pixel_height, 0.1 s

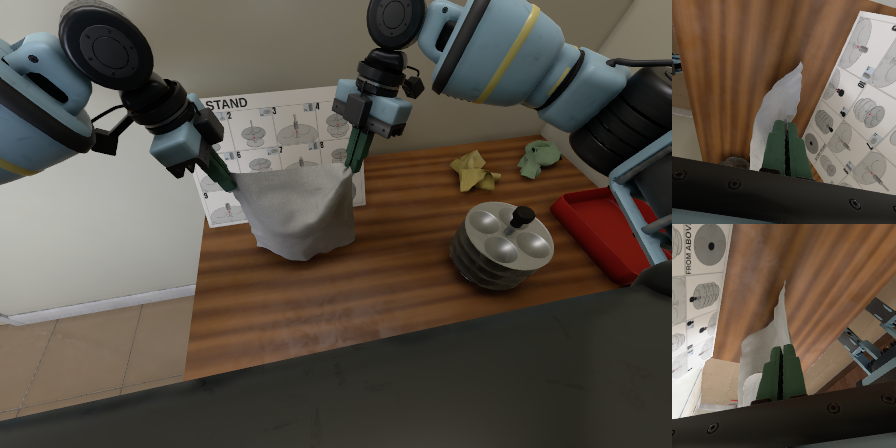R 30 308 359, -24 94 -25, 73 0 -68, 2. L -179 307 316, 25 97 5, -20 0 98, 2. Base. Camera 563, 0 80 60, 100 0 0

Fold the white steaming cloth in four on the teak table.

R353170242501500501498 L227187243500500500502
